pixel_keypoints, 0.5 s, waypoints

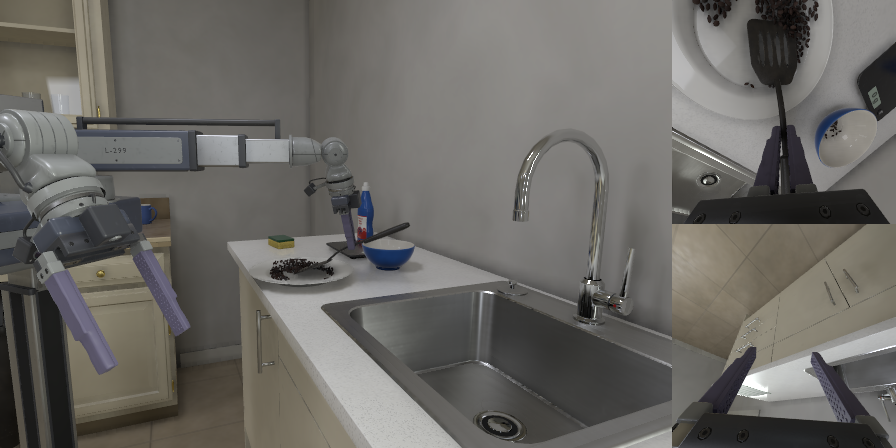R -191 114 417, 52 85 -10, 40 -14 91, 80. L 40 49 1065, 19 92 35, 22 -39 89, 9. Camera 308, 0 -99 -15

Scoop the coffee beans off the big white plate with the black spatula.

L506461510508524512508529519
